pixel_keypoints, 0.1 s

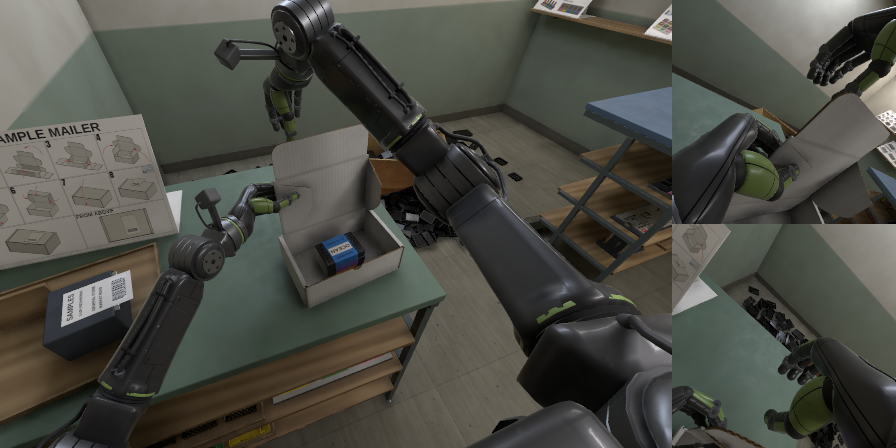R -102 -185 586, 1 70 71, -46 -63 63, 47, tips 15 16 125, 21 78 126, 4 78 125, -13 79 121, -27 80 109. L -90 -58 612, 88 -16 44, 43 66 -62, 2, tips 22 -40 122, 20 -57 125, 5 -57 126, -12 -59 120, -27 -56 109. Base. Head -20 45. Camera 1431, 0 -71 -71

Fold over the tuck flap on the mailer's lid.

R435263460452377461439352470t500500500i500500500m500500500l500500500 L399476518459470521456463515t498474487i499517493m500511495r500499500l500500500 B500500500 E501500
